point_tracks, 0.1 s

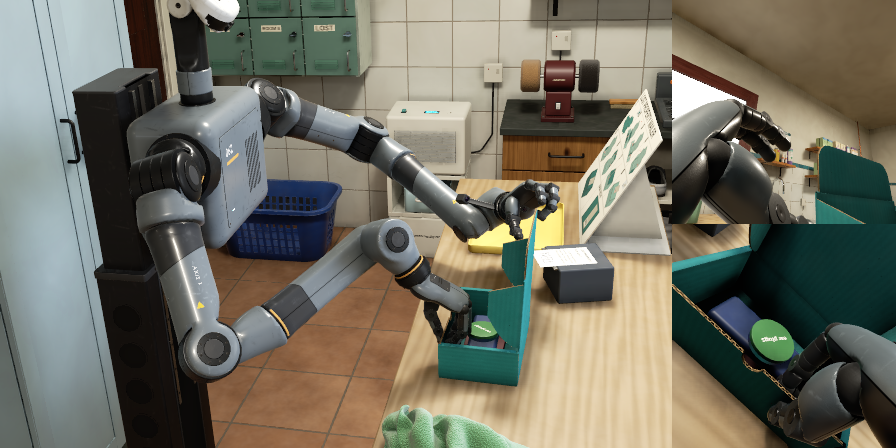R 197 202 1539, 2 91 40, 99 4 -14, 0, tips 17 39 123, 24 53 125, 6 51 123, -13 48 120. L 368 -10 1616, -2 55 -84, -49 72 49, 68, tips 17 -4 123, 27 -89 125, 6 -90 124, -13 -40 67. Base. Camera 1688, -5 -92 -39
0: (447.7, 276.3, 1.491)
1: (439.9, 335.7, 1.540)
2: (451.2, 336.3, 1.538)
3: (0.017, 0.039, 0.123)
4: (0.024, 0.053, 0.125)
5: (0.006, 0.051, 0.123)
6: (-0.013, 0.048, 0.120)
10: (521.1, 184.8, 1.716)
11: (517.2, 234.4, 1.637)
12: (545.7, 200.2, 1.594)
13: (0.017, -0.004, 0.123)
14: (0.027, -0.089, 0.125)
15: (0.006, -0.090, 0.124)
16: (-0.013, -0.040, 0.067)
base: (0.000, 0.000, 0.000)

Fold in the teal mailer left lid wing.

0: (448.4, 285.3, 1.496)
1: (439.2, 344.0, 1.547)
2: (450.4, 344.9, 1.544)
3: (0.022, 0.072, 0.106)
4: (0.022, 0.032, 0.114)
5: (0.006, 0.043, 0.120)
6: (-0.013, 0.044, 0.118)
10: (522.6, 185.8, 1.715)
11: (518.6, 235.5, 1.637)
12: (547.3, 201.4, 1.594)
14: (0.028, -0.089, 0.125)
15: (0.006, -0.089, 0.124)
